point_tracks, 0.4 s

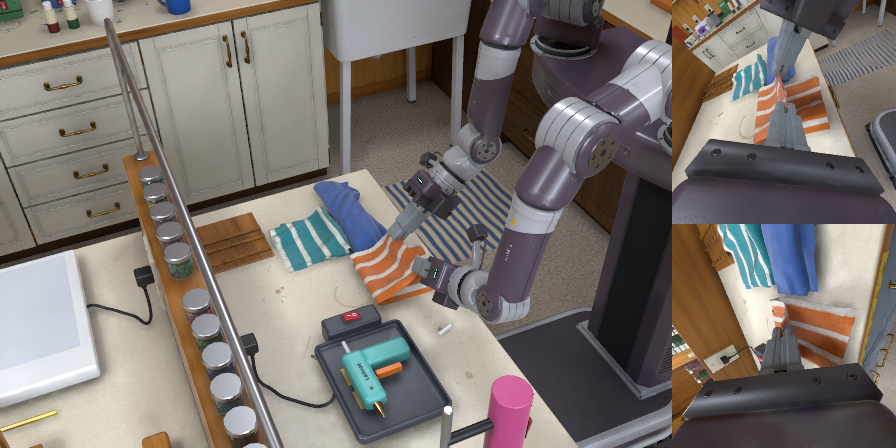R 115 17 1389, -63 73 26, 68 35 65, 3. L 153 76 1319, -44 -18 88, 83 29 48, 3. Base. Camera 1780, -4 -76 -64
0: (439.6, 184.7, 1.357)
1: (392.9, 230.0, 1.382)
2: (400.4, 234.2, 1.396)
10: (461.2, 282.5, 1.213)
11: (426.0, 267.4, 1.324)
12: (416.2, 264.0, 1.313)
base: (0.000, 0.000, 0.000)

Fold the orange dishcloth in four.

0: (444.0, 186.3, 1.364)
1: (398.4, 232.1, 1.390)
2: (405.0, 235.6, 1.403)
10: (465.8, 283.5, 1.219)
11: (431.9, 268.9, 1.331)
12: (421.3, 265.4, 1.320)
